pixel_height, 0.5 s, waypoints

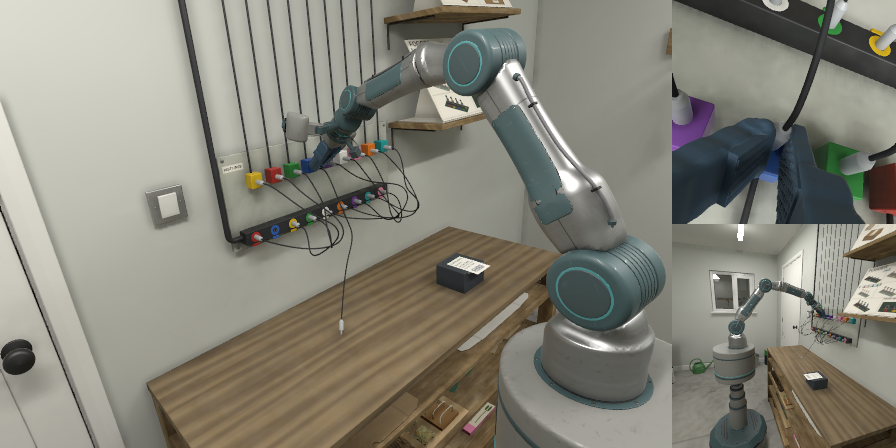R -84 256 1194, -53 69 49, -68 0 -74, 8. Base. Camera 716, -3 35 94, 100 9 0

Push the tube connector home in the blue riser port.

R315165458500500500511 B500500500
